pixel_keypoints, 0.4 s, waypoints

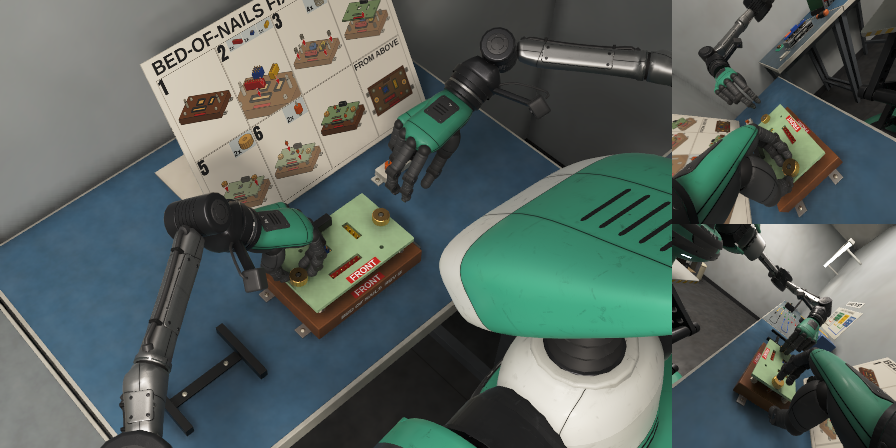R 114 -56 1370, -26 76 59, -70 27 -66, 39, tips 15 20 124, 24 73 126, 4 75 126, -10 40 66, -21 39 60. L -55 66 1315, 7 58 81, -85 46 -26, 19, tips 10 -31 123, 24 -67 126, 6 -64 125, -10 -42 61, -21 -40 56. Camera 1156, -1 -61 -80

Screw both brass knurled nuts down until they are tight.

R628248516611349514588360517t500500500i500500500m502499500r500500500l501500499 L452485489442578487478546492t505511501i500493500m500491500r500501505l501501503
